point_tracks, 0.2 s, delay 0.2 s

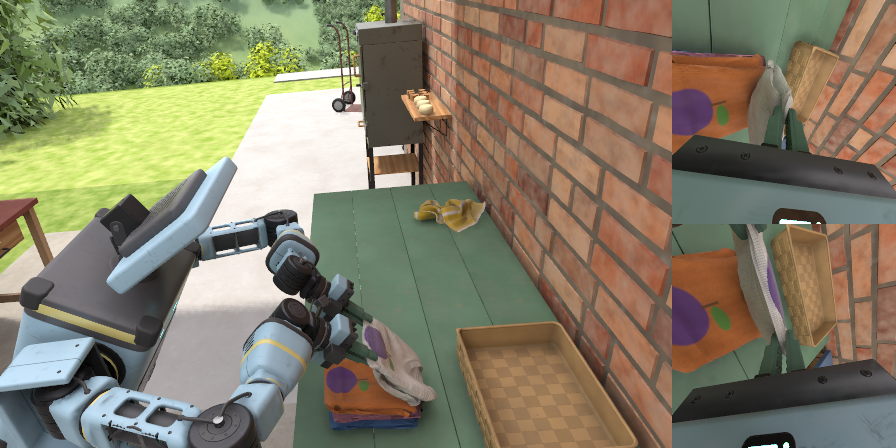R 73 289 1070, 82 45 36, 57 -71 -41, 7. L 71 230 1179, 82 54 20, 58 -75 -32, 7. Base. Camera 1717, -9 -89 -45
0: (322.7, 336.3, 1.027)
1: (364.8, 360.5, 1.075)
2: (372.4, 352.9, 1.064)
10: (323.2, 293.7, 1.154)
11: (368.0, 315.5, 1.175)
12: (361.3, 323.2, 1.183)
base: (0.000, 0.000, 0.000)

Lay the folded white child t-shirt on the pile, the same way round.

0: (312.3, 345.4, 1.037)
1: (355.1, 368.2, 1.085)
2: (362.2, 361.0, 1.074)
10: (314.0, 302.3, 1.166)
11: (358.8, 323.4, 1.185)
12: (352.7, 330.7, 1.193)
